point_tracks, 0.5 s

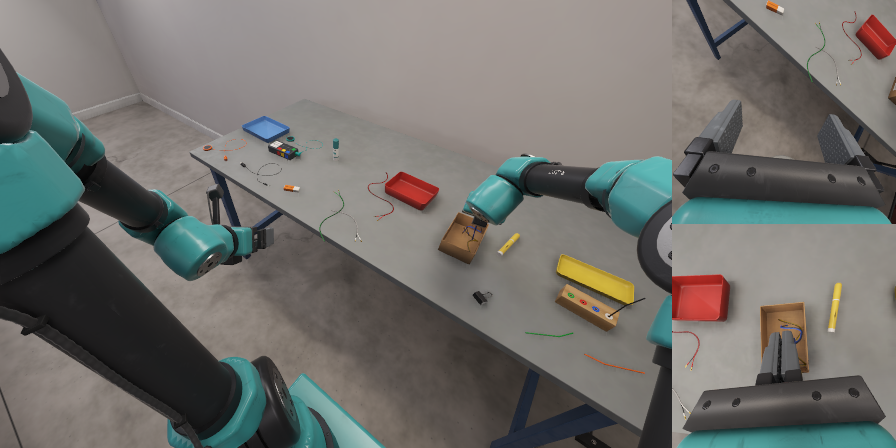R 400 -35 785, 36 7 93, 86 36 -36, 2. L -202 27 661, 19 -8 98, 98 1 -19, 94. Camera 1503, 0 -70 -72
0: (487.2, 204.7, 0.673)
1: (477.1, 209.0, 0.789)
2: (485.4, 211.8, 0.781)
10: (216.4, 242.5, 0.544)
11: (270.6, 235.4, 0.650)
12: (224.9, 234.4, 0.672)

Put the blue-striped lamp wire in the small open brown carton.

0: (465.5, 219.1, 0.736)
1: (458.5, 220.9, 0.853)
2: (467.3, 224.0, 0.843)
10: (216.4, 242.6, 0.544)
11: (270.6, 235.4, 0.650)
12: (224.9, 234.4, 0.672)
